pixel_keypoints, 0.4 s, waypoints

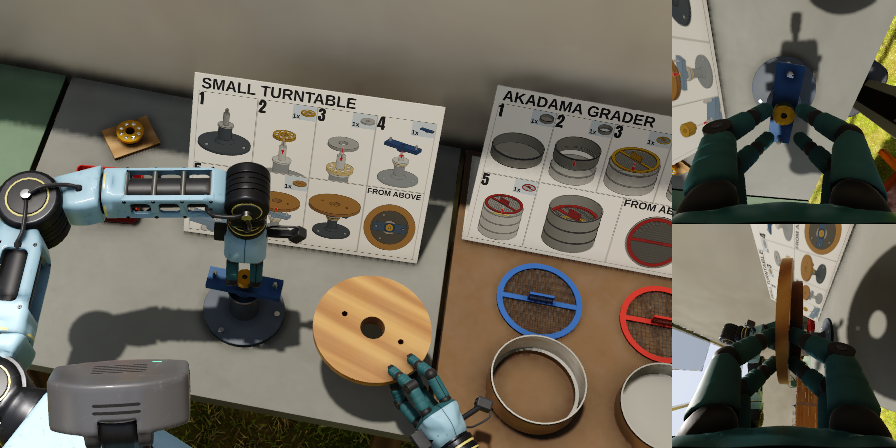R 105 229 1753, -55 -77 31, -14 45 88, 5, tips 19 -11 130, 19 10 130, -19 10 130, -19 -11 131. L -146 71 1802, -8 53 84, -3 85 -53, 22, tips 19 19 131, 19 -19 131, -19 -19 131, -19 19 131. Base. Camera 1717, 8 -53 -84

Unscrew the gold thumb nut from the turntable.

R610811500567712501564719498t500532478i500457461m500457460r500545458 L410514508396581509421562506t500500500i500500500m500500500r500500500 B500500500
